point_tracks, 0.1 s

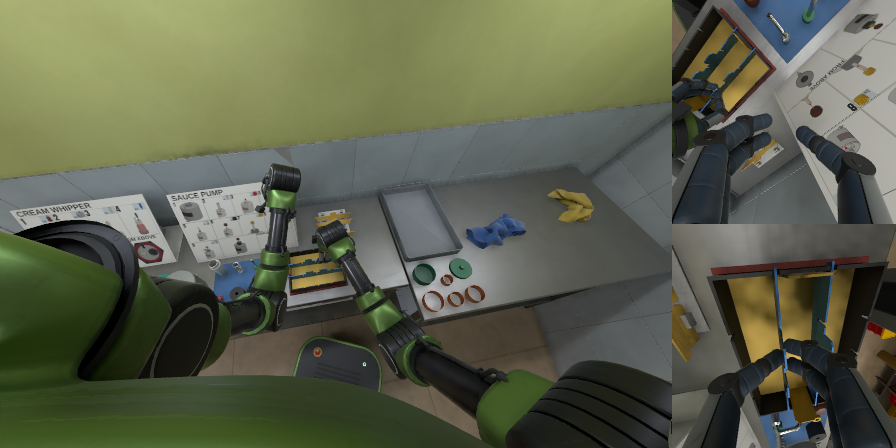R -57 132 888, -14 67 73, 20 74 -65, 0, tips 0 -7 144, 12 8 146, -12 8 146. L -190 -35 811, 2 54 84, -79 -51 35, 26, tips 0 22 145, 12 -21 146, -12 -21 146. Base. Camera 880, 0 -54 -84
0: (323.8, 237.3, 0.801)
1: (320.1, 254.1, 0.895)
2: (320.9, 258.3, 0.882)
3: (0.000, -0.007, 0.144)
4: (0.012, 0.008, 0.146)
5: (-0.012, 0.008, 0.146)
10: (274.2, 191.5, 0.710)
11: (278.0, 210.2, 0.818)
12: (286.9, 216.5, 0.803)
13: (0.000, 0.022, 0.145)
14: (0.012, -0.021, 0.146)
15: (-0.012, -0.021, 0.146)
base: (0.000, 0.000, 0.000)

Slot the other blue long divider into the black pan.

0: (323.9, 237.7, 0.803)
1: (320.2, 254.2, 0.897)
2: (321.1, 259.1, 0.882)
3: (0.000, -0.010, 0.144)
4: (0.012, 0.011, 0.146)
5: (-0.012, 0.011, 0.146)
10: (288.2, 189.0, 0.747)
11: (292.5, 207.0, 0.857)
12: (299.6, 213.9, 0.837)
13: (0.000, 0.022, 0.146)
